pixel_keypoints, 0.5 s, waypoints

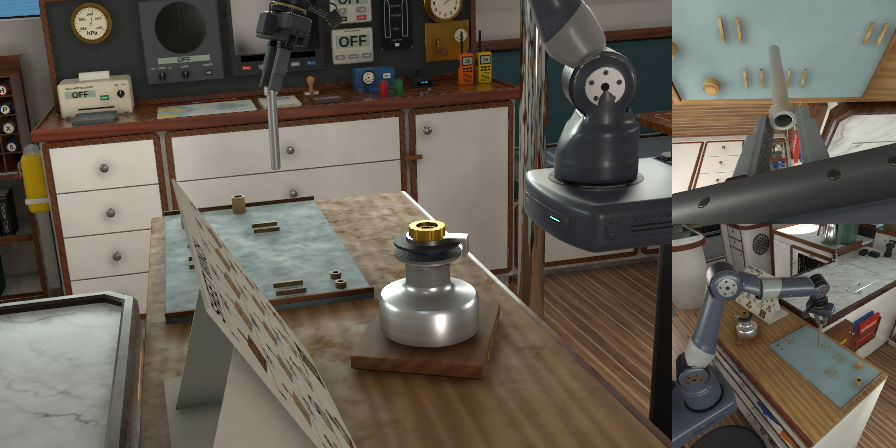R -115 -248 1484, -24 96 13, 50 24 -83, 25. Base. Camera 1368, -6 -95 -30

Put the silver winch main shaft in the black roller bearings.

R494165381477279366487281382 B500500500
